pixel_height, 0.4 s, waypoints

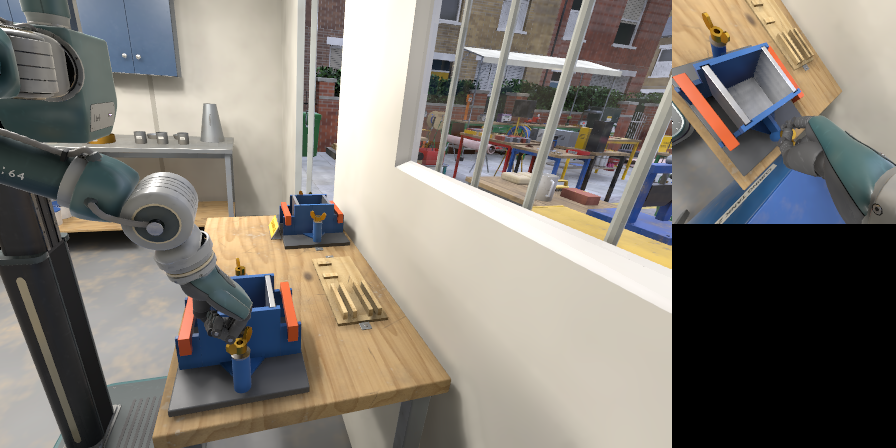R -169 353 373, -29 94 -19, 78 35 52, 0, tips 32 78 94, 31 105 123, 5 40 64, -10 38 59, -22 37 54. Base. Camera 478, 2 38 93, 100 -6 0

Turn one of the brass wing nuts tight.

R208360124500500500500t500500500i500503499m500500500r500500501l500500500 B500500501
